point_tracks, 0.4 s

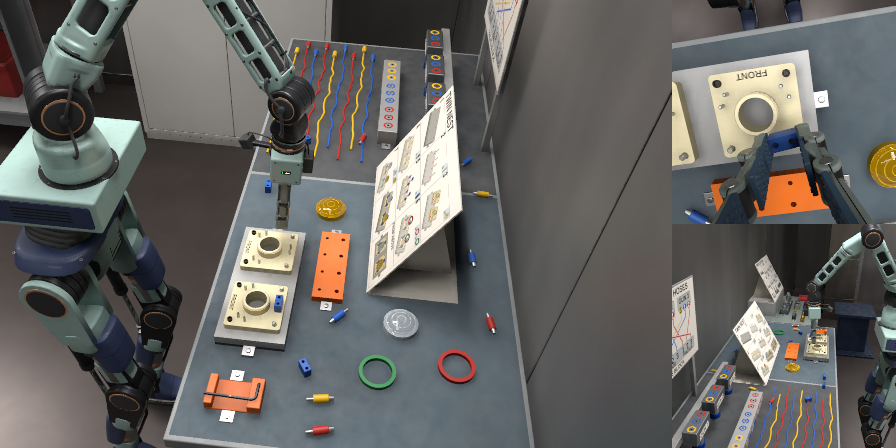R -112 -21 1276, -12 71 69, -1 -70 71, 27. Base. Camera 1001, 4 -71 -70
0: (285.1, 168.9, 1.192)
1: (280.9, 220.9, 1.259)
2: (282.0, 205.6, 1.292)
base: (0.000, 0.000, 0.000)

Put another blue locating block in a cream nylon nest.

0: (294.8, 190.0, 1.186)
1: (289.4, 238.2, 1.258)
2: (291.7, 227.9, 1.280)
